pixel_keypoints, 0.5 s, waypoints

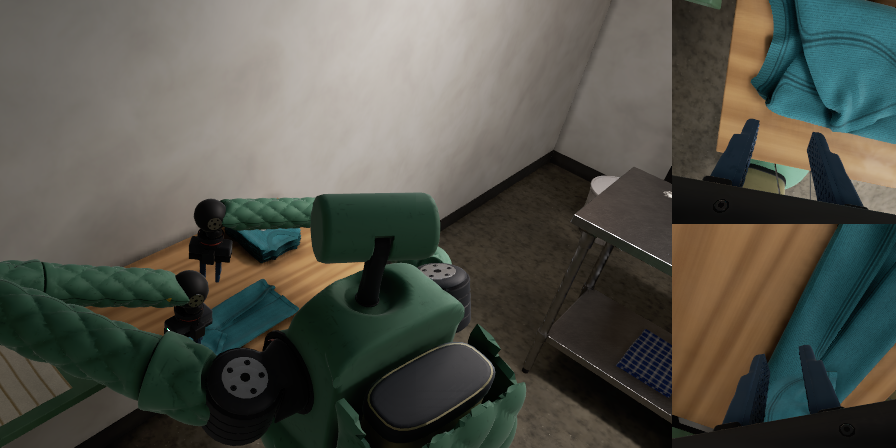R -353 148 1756, -12 82 56, 99 10 6, 28. L -373 314 1574, -16 78 60, 67 -36 65, 45. Camera 2153, 13 -80 -59

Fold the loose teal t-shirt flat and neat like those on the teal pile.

R351547477342599473363597481 L351640500360679499341696502
